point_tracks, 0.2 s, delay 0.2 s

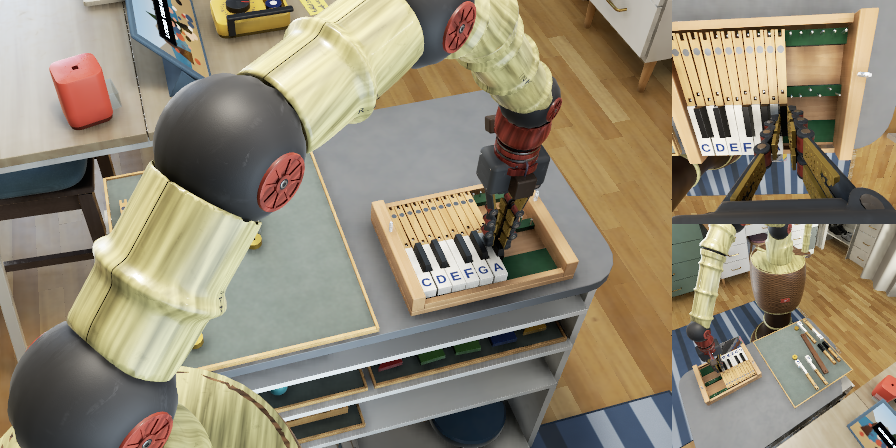R 257 15 1284, -1 67 74, 96 -20 19, 10. Base. Camera 1754, 1 -66 -75
0: (508.0, 179.3, 1.195)
1: (486.5, 234.3, 1.281)
2: (503.7, 230.6, 1.287)
base: (0.000, 0.000, 0.000)

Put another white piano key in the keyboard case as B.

0: (507.7, 179.5, 1.194)
1: (482.0, 235.1, 1.280)
2: (507.8, 229.4, 1.288)
